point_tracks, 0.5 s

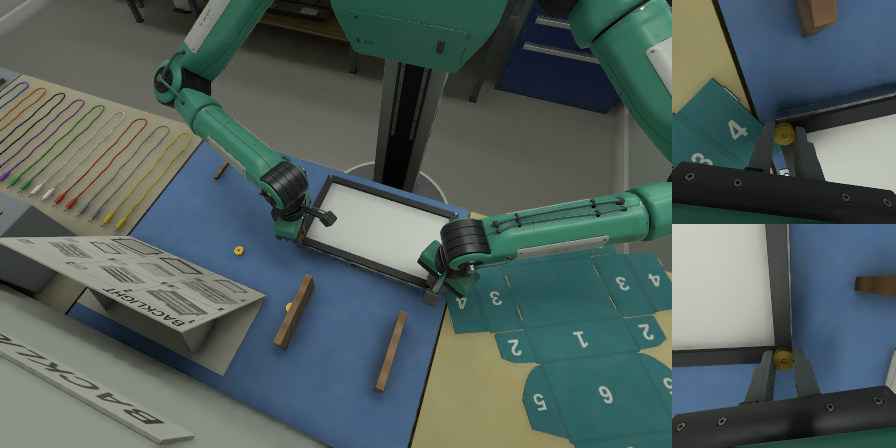R -91 29 830, 4 49 87, -26 84 -47, 20. L 225 136 757, 3 49 87, -69 -62 37, 21. Base. Camera 1549, -3 -49 -87
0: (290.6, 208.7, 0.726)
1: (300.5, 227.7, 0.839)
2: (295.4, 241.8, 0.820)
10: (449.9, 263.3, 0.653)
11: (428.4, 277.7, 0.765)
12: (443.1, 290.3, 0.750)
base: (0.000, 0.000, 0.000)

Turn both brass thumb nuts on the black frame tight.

0: (290.8, 208.5, 0.726)
1: (299.4, 230.9, 0.835)
2: (296.9, 238.1, 0.825)
10: (449.6, 263.4, 0.653)
11: (432.4, 280.5, 0.761)
12: (438.7, 287.4, 0.753)
